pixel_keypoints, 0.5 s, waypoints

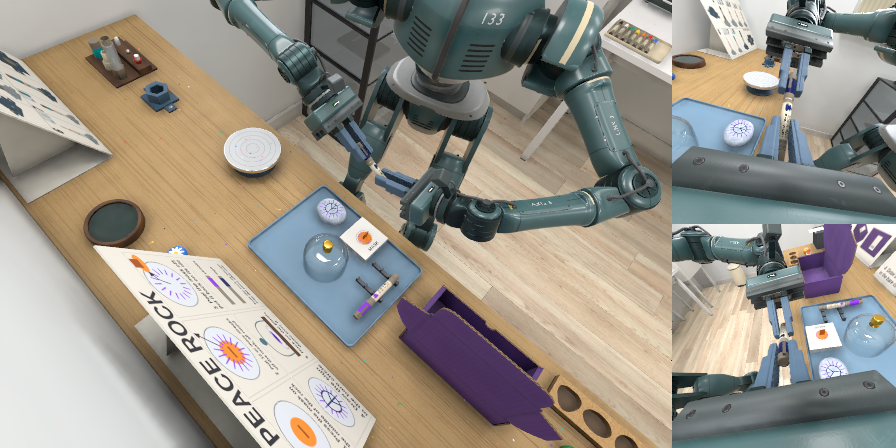R 54 -144 788, 61 76 22, -63 63 -45, 14. L 98 -94 798, -77 -42 47, 62 -63 46, 12. Base. Camera 743, 10 -51 -86

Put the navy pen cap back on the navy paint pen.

R493324504532393500527402508 L596457498546418495541427501 B500500500
